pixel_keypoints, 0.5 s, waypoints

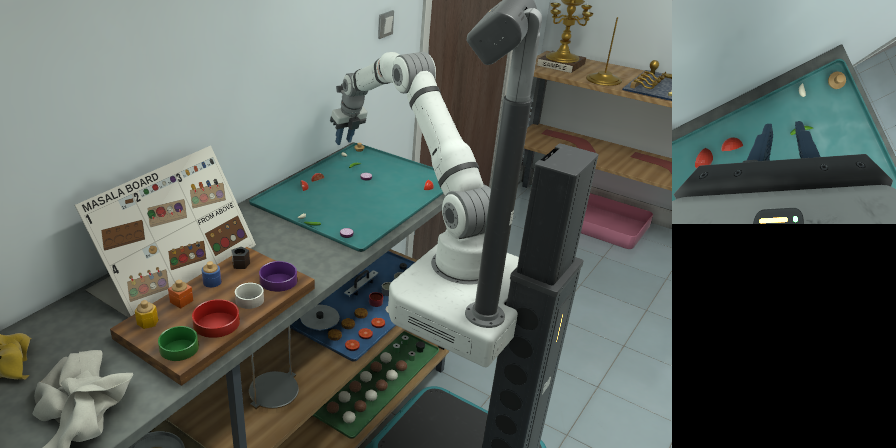R 26 -283 2277, -16 68 72, 86 -25 44, 32. Base. Camera 1043, 1 -86 -52

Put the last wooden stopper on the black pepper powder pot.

R529325553516366554529362552 B500500500
